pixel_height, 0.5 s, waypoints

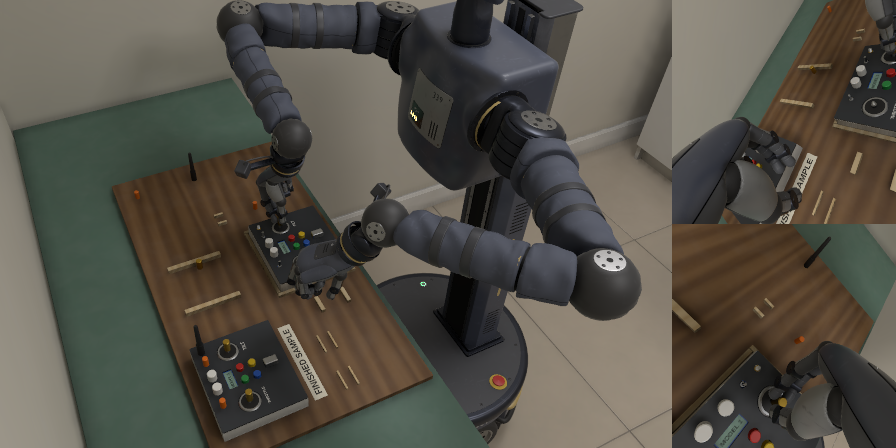R -111 946 1002, 18 95 -25, -56 31 77, 5, tips 15 36 125, 24 54 125, 6 59 125, -10 43 56, -22 42 51. L -21 880 746, 0 100 0, 98 0 -18, 23, tips 15 -28 125, 23 -66 126, 7 -66 125, -10 -40 66, -22 -39 60. Base. Camera 1018, 1 69 72, 100 -1 0

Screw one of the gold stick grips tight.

R278216072500500500511t500495500i500507500m500505500r500500501l501499501 L319290139500500500499t500500500i500499500m500499500r500500499l500500500 B500500500
